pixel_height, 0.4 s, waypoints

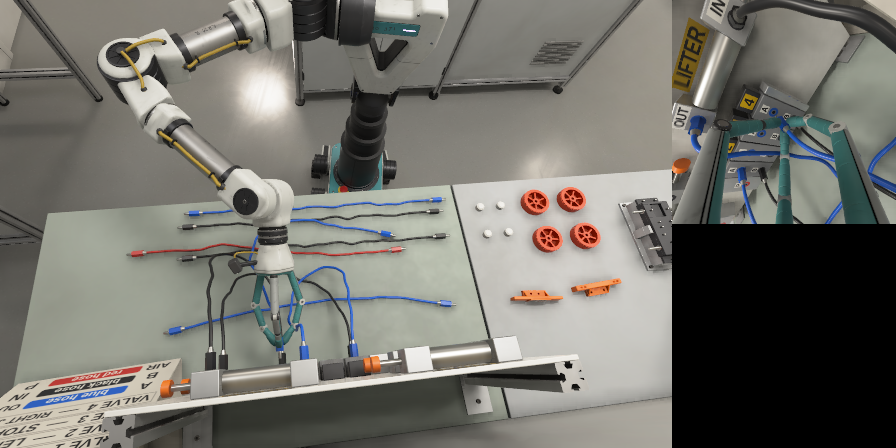R -68 787 57, 7 46 -88, -4 89 46, 7, tips 0 -11 196, 9 5 199, -8 6 198. Base. Camera 904, 6 93 37, 100 -6 0

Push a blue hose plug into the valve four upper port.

R278347119499502500552t500533484i453473469m544473470
